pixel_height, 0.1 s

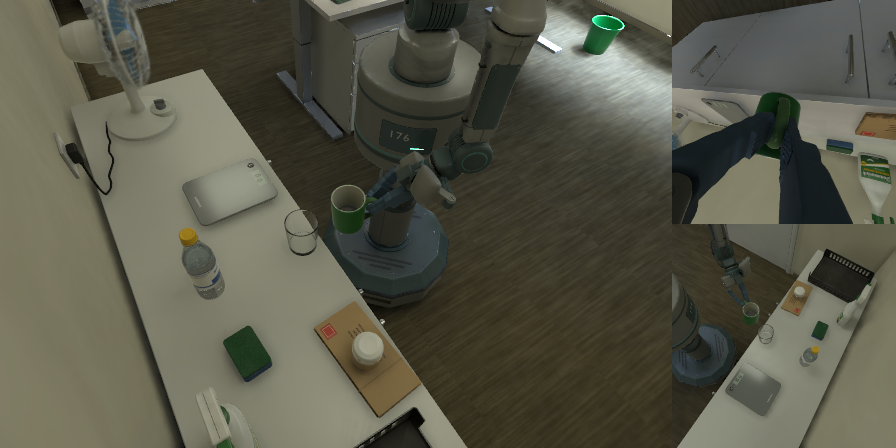R 102 737 610, -72 70 -4, 11 6 -99, 13. Camera 862, 2 80 60, 100 -2 0

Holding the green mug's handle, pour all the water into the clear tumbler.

R361193126509510501487
